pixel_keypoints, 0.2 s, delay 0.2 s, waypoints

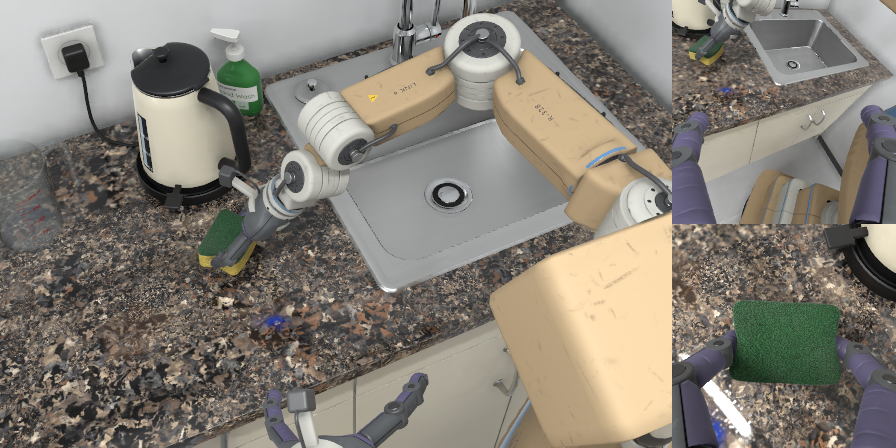R -155 22 1222, -55 36 75, 34 -73 60, 70, tips 0 -43 146, 0 44 147. L 7 166 810, 17 -38 91, 96 -16 -24, 126, tips 0 75 146, 0 -74 147. Camera 1941, -1 -62 -78

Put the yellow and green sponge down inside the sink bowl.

R460457510410528516432475507t500504500i500493500 L484863500579738500437762500
